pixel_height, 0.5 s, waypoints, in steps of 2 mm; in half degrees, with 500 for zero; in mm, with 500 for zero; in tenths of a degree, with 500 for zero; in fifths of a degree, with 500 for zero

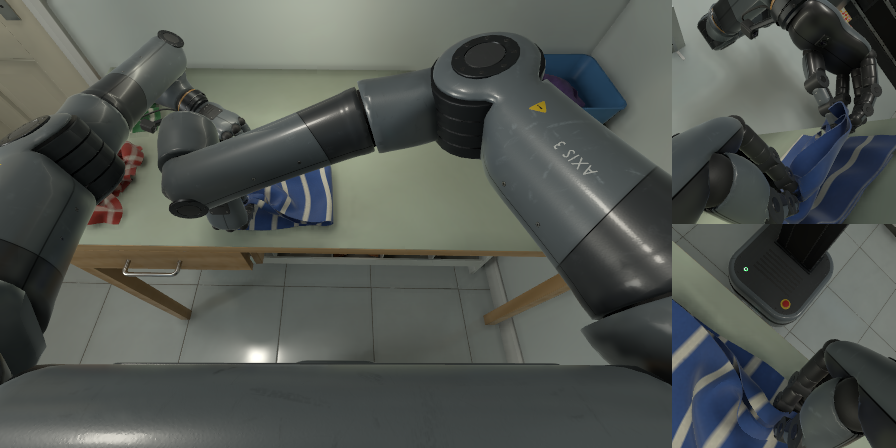R -182 514 343, -3 74 67, 1 67 -74, 0, tips 12 42 122, 24 51 124, 6 56 126, -13 48 121. L -200 517 454, 41 88 -24, -77 48 43, 0, tips 17 -41 123, 24 -53 125, 6 -50 125, -13 -48 121. Base. Head 0 60. Camera 1371, 0 87 50, 100 0 0

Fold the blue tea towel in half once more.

R244204427500500501501t507524489i499484492m500489494r500500500 L244162425501500500500t504473487i499517492m500509495r500500500 B500500500
